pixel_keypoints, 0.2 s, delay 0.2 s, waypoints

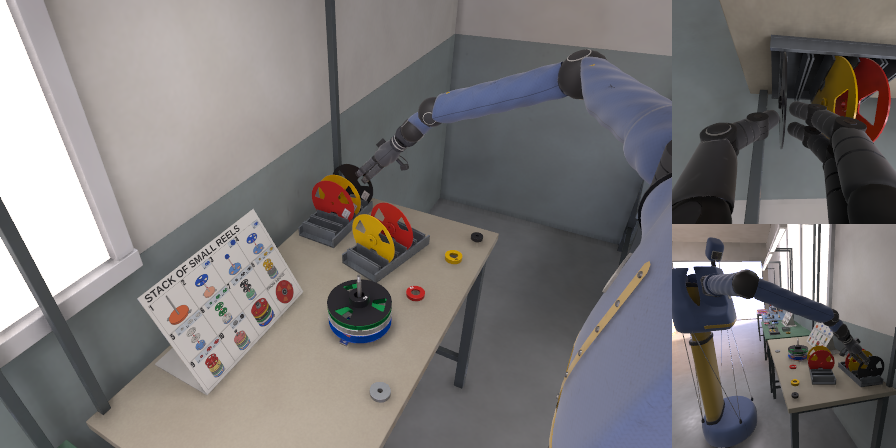R 107 -180 1753, -54 47 70, -51 48 -71, 11, tips 0 -18 176, 15 16 178, -15 16 178. Base. Camera 1040, -4 -81 -58

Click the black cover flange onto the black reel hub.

R548396500529422498526427502t500504500i500496500m500496500 B500500500
